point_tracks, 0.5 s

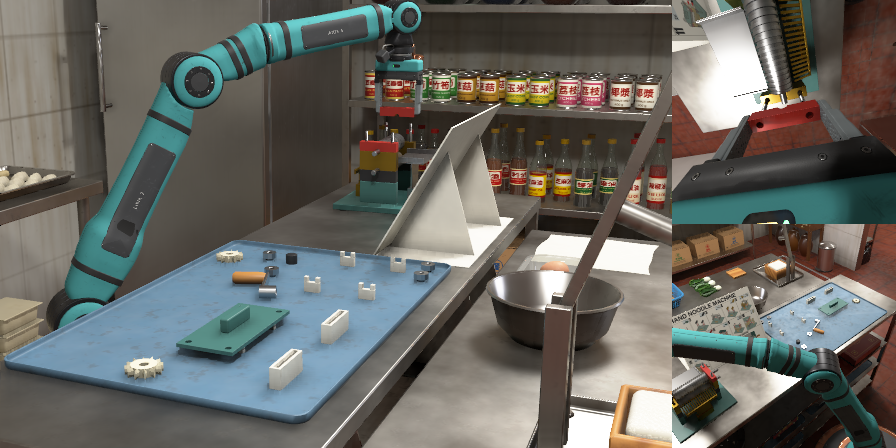R 156 -290 2243, -1 97 24, -94 -9 33, 89. Base. Camera 495, 0 -97 -25
0: (398.3, 58.9, 2.214)
1: (418.1, 108.5, 2.225)
2: (376.3, 106.4, 2.261)
base: (0.000, 0.000, 0.000)

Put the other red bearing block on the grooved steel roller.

0: (398.5, 62.0, 2.216)
1: (416.4, 111.4, 2.229)
2: (378.3, 109.5, 2.262)
